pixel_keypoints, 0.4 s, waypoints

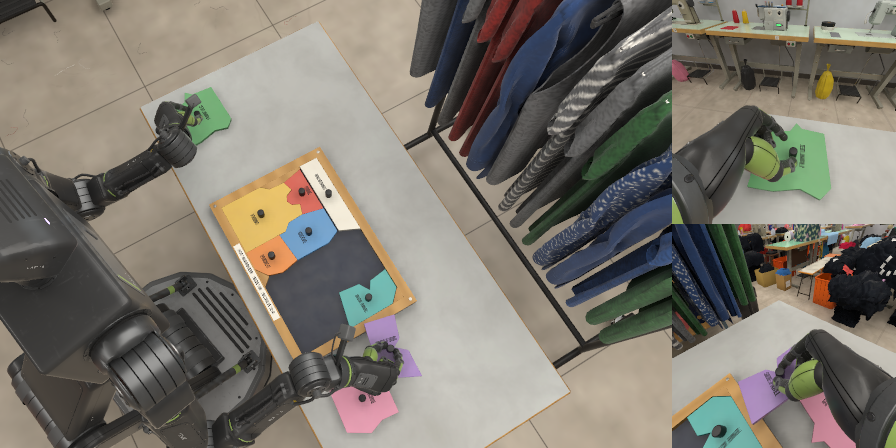R 113 262 1225, 34 -27 90, 85 51 -17, 4, tips 15 32 124, 16 58 126, 7 44 66, -10 42 58, -22 41 53. L -354 -270 1441, 32 -23 92, 84 51 -17, 17, tips 15 -24 124, 15 -69 125, 6 -43 74, -10 -40 66, -21 -39 59. Base. Camera 1336, 0 -32 -95

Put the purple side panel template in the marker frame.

R535726501531675502540676505t500507498i501493498m500500500r500500500l500500500 L326338500360338500350329500t500500500i500500500m500500500r500499499l500500500 B500500500
